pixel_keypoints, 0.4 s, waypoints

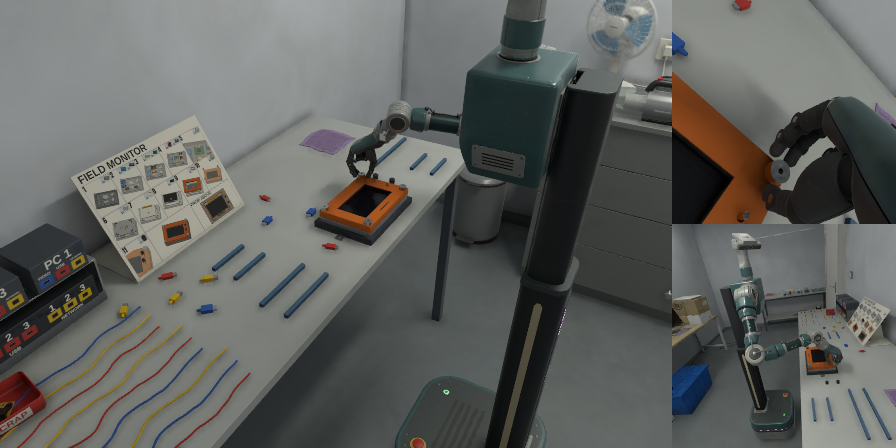R 81 -157 1720, 3 82 57, -92 -20 33, 24, tips 15 27 124, 24 67 126, 6 66 125, -10 40 63, -22 39 56. Base. Camera 1715, -2 -82 -57

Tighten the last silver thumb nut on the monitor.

R525370501533419510517425492t500499500i499499499m500500500r500500503l501500502 B500500500
